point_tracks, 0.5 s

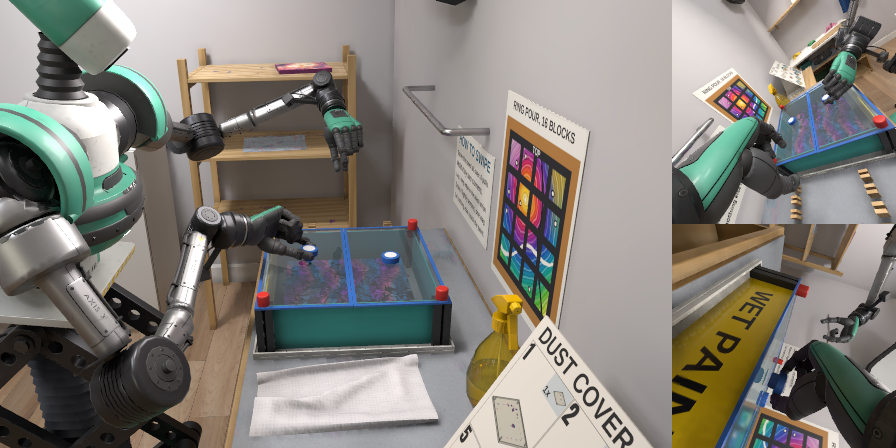R -55 50 1104, 92 38 11, 6 -41 91, 17, tips 15 24 124, 16 68 125, 6 45 63, -10 43 55, -22 42 51. L 11 -136 1298, 11 99 11, -28 -8 96, 29, tips 15 -17 125, 15 -77 125, 7 -44 74, -10 -40 66, -21 -39 59. Base. Camera 613, -2 -92 -39
0: (250.1, 225.5, 1.091)
1: (306.0, 252.8, 1.087)
2: (308.0, 244.1, 1.121)
3: (0.015, 0.024, 0.124)
4: (0.016, 0.068, 0.125)
5: (0.006, 0.045, 0.063)
6: (-0.010, 0.043, 0.055)
7: (-0.022, 0.042, 0.051)
10: (334.0, 112.2, 1.285)
11: (336.9, 164.7, 1.321)
12: (342.9, 164.2, 1.275)
13: (0.015, -0.017, 0.125)
14: (0.015, -0.077, 0.125)
15: (0.007, -0.044, 0.074)
16: (-0.010, -0.040, 0.066)
17: (-0.021, -0.039, 0.059)
base: (0.000, 0.000, 0.000)

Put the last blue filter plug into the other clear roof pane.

0: (248.6, 228.1, 1.091)
1: (305.1, 253.1, 1.096)
2: (306.2, 247.9, 1.117)
3: (0.017, 0.041, 0.120)
4: (0.017, 0.052, 0.121)
6: (-0.010, 0.043, 0.056)
10: (333.9, 112.3, 1.285)
11: (336.8, 164.7, 1.322)
12: (342.9, 164.2, 1.274)
15: (0.007, -0.044, 0.075)
